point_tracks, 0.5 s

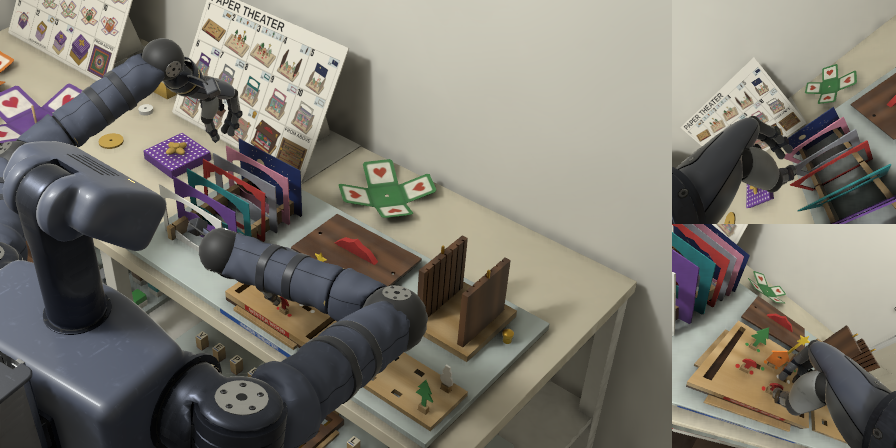R -93 122 1748, 8 72 69, 74 -51 44, 5, tips 15 33 124, 16 61 126, 7 43 73, -10 41 62, -22 40 57. L -218 -176 1912, 1 78 62, -66 47 -58, 16, tips 15 -31 124, 23 -63 125, 6 -62 125, -10 -40 66, -21 -39 59. Base. Camera 2066, -1 -78 -62
0: (272.9, 244.7, 1.665)
1: (276.2, 297.1, 1.742)
2: (287.0, 289.4, 1.753)
3: (0.015, 0.033, 0.124)
4: (0.016, 0.061, 0.126)
5: (0.007, 0.043, 0.073)
6: (-0.010, 0.041, 0.062)
7: (-0.022, 0.040, 0.057)
10: (215.7, 75.8, 1.837)
11: (213.9, 134.7, 1.901)
12: (227.7, 126.8, 1.922)
13: (0.015, -0.031, 0.124)
14: (0.023, -0.063, 0.125)
15: (0.006, -0.062, 0.125)
16: (-0.010, -0.040, 0.066)
17: (-0.021, -0.039, 0.059)
base: (0.000, 0.000, 0.000)

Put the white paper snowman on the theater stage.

0: (305.0, 234.2, 1.610)
1: (309.9, 291.2, 1.682)
2: (320.8, 283.3, 1.693)
3: (0.015, 0.032, 0.124)
4: (0.015, 0.062, 0.126)
5: (0.007, 0.043, 0.074)
6: (-0.010, 0.041, 0.065)
7: (-0.022, 0.040, 0.059)
10: (215.6, 75.8, 1.837)
11: (213.9, 134.6, 1.901)
12: (227.6, 126.8, 1.922)
14: (0.024, -0.063, 0.125)
15: (0.006, -0.061, 0.125)
